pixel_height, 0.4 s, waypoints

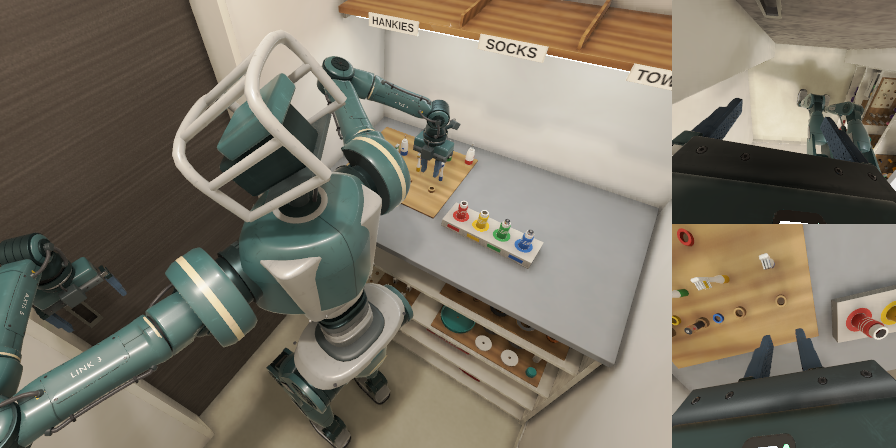R 232 819 893, 0 100 0, 77 0 -64, 32. L -592 692 382, 0 100 0, 72 0 70, 110. Base. Camera 943, -7 76 64, 100 9 0

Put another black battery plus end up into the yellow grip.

R391154098500500500500 L094307251 B500500500
